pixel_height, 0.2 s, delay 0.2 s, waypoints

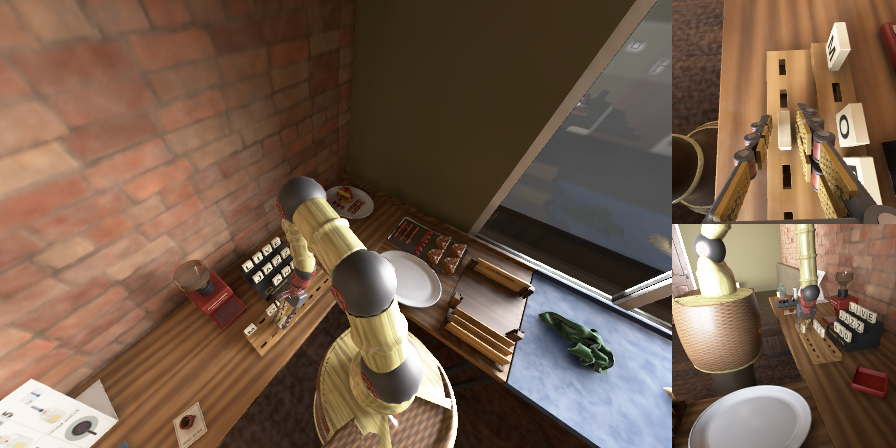R -223 983 304, -39 81 -44, -75 0 66, 29. Base. Camera 1045, 0 76 65, 100 0 0

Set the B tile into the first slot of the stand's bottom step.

R281320062500499500471 B501500500
